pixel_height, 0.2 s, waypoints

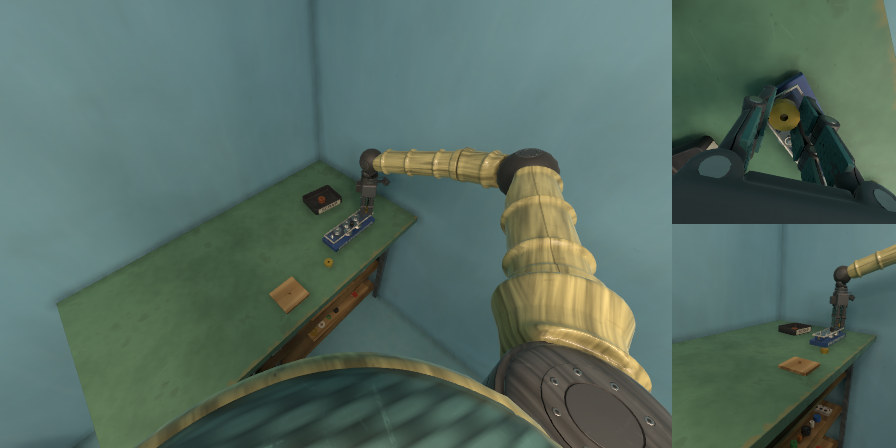R 127 772 817, 0 100 0, -5 0 -100, 29. Base. Camera 845, 0 73 68, 100 0 0

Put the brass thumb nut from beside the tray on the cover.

R365207074500526500491 B500500500
